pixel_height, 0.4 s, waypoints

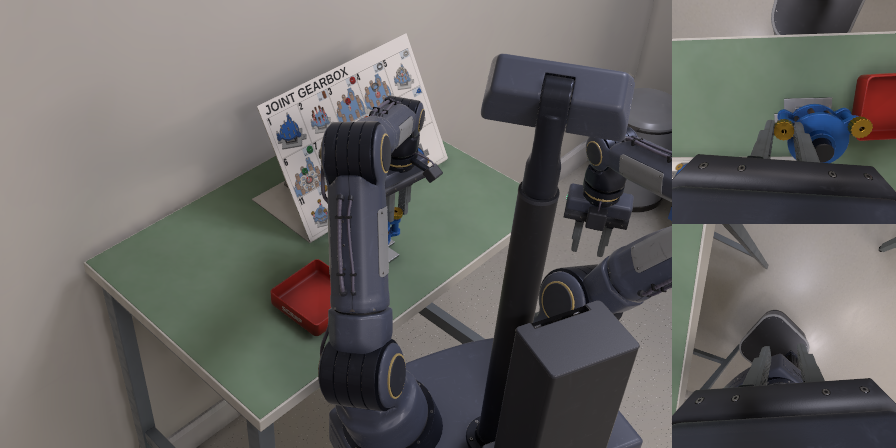R 464 1150 1253, -1 100 0, 95 1 -30, 35. L 116 1171 1377, 0 100 0, -79 0 -61, 25. Base. Camera 1282, 0 66 75, 100 0 0

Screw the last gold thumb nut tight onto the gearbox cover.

R587245131500500500500 L395210111500554500515 B500500500
